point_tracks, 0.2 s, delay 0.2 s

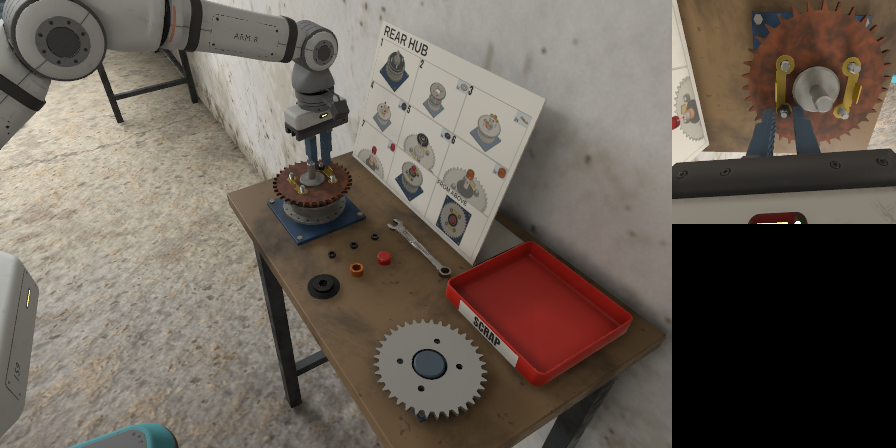R -32 -125 933, 4 76 65, -81 40 -42, 19. Base. Camera 605, -4 -76 -65
0: (314.6, 102.9, 0.855)
1: (326.7, 156.0, 0.941)
2: (310.4, 162.9, 0.925)
base: (0.000, 0.000, 0.000)

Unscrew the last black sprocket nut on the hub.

0: (315.8, 102.6, 0.855)
1: (327.1, 158.5, 0.934)
2: (312.4, 159.5, 0.933)
